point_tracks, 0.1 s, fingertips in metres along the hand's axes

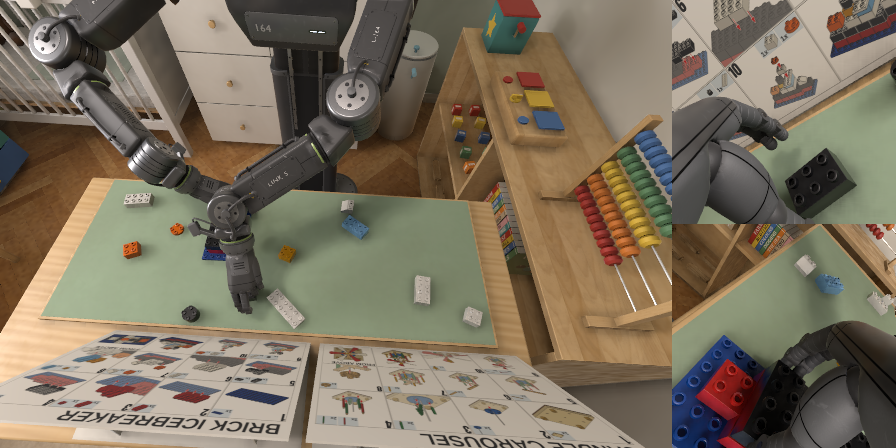R -270 -44 768, -3 50 86, 100 4 1, 57, tips 12 4 105, 19 74 105, 4 74 105, -8 36 47, -18 35 43. L -197 142 665, -3 51 86, -19 -85 50, 76, tips 12 5 104, 20 -83 105, 6 -84 106, -9 -34 55, -18 -33 50. Base. Camera 700, 3 -51 -86
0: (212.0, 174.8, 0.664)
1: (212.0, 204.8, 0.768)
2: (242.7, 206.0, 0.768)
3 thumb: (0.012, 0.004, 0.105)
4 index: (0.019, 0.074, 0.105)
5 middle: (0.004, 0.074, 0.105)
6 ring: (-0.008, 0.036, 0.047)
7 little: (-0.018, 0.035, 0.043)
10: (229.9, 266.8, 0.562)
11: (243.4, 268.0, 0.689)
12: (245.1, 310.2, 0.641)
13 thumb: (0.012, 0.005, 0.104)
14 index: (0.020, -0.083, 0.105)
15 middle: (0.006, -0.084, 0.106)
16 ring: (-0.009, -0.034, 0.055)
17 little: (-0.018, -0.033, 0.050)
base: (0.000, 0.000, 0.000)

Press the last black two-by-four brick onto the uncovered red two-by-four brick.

0: (213.9, 178.5, 0.677)
1: (216.4, 207.5, 0.780)
2: (241.0, 208.5, 0.781)
3 thumb: (0.015, 0.049, 0.093)
4 index: (0.018, 0.050, 0.102)
5 middle: (0.004, 0.051, 0.100)
10: (229.7, 266.9, 0.563)
11: (243.2, 267.9, 0.690)
12: (245.0, 310.4, 0.641)
14 index: (0.020, -0.084, 0.105)
15 middle: (0.006, -0.085, 0.105)
17 little: (-0.017, -0.033, 0.050)
